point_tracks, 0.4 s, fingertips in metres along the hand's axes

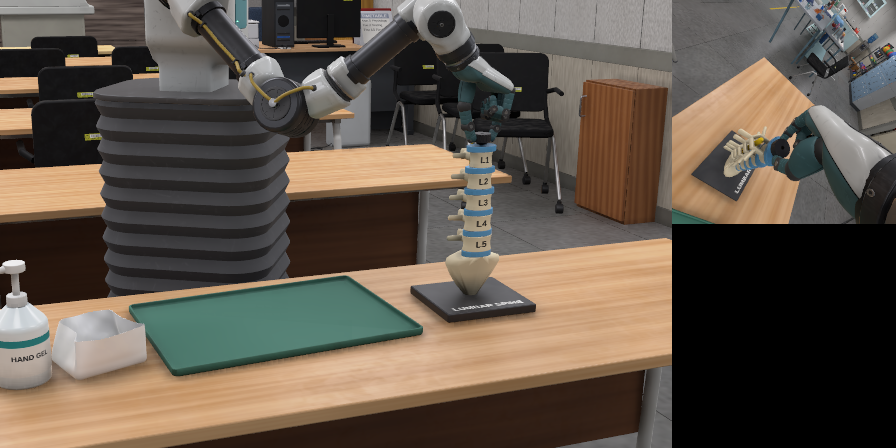R 248 -152 1592, -1 97 25, 90 -10 42, 13, tips 15 27 124, 16 66 125, 7 44 69, -10 40 61, -21 40 55. Base. Camera 575, 1 -97 -26
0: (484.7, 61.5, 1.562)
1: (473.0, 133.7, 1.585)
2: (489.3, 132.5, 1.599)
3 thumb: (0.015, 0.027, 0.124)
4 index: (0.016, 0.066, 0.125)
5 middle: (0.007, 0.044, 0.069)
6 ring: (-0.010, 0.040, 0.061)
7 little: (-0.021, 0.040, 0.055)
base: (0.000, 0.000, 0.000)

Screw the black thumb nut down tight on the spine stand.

0: (484.7, 61.5, 1.562)
1: (475.8, 132.5, 1.598)
2: (486.9, 133.5, 1.588)
3 thumb: (0.017, 0.038, 0.121)
4 index: (0.017, 0.054, 0.122)
5 middle: (0.007, 0.044, 0.064)
6 ring: (-0.010, 0.041, 0.057)
7 little: (-0.021, 0.040, 0.053)
